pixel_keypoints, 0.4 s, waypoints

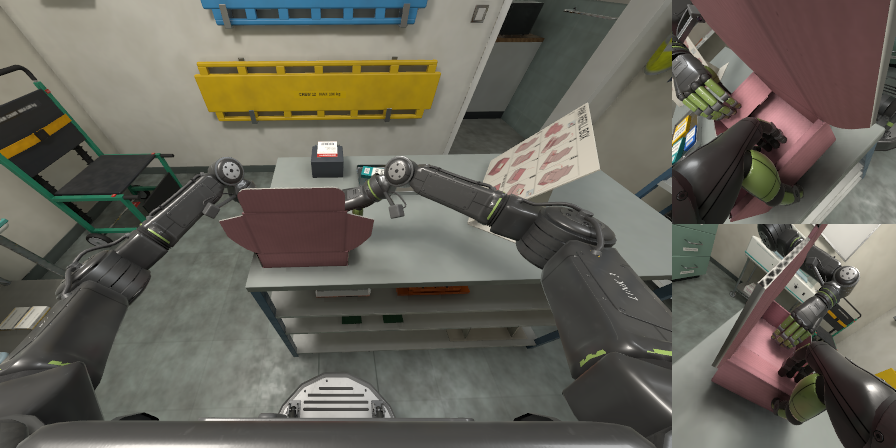R 14 8 630, -16 64 75, -99 -12 -11, 35, tips 12 22 124, 21 68 124, 4 76 124, -13 74 122, -28 76 109. L -175 47 646, -8 69 72, -97 -22 10, 67, tips 15 -6 124, 21 -88 126, 4 -87 125, -12 -89 122, -27 -91 109. Base. Head 0 49. Camera 1387, 0 -66 -75

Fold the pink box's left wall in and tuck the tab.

R513474494511521493497518496t503508500i500497500m500502501r500496500l500497500 L435484518423522512454534515t500500500i500500500m500491503r500501500l500500501 B500500500
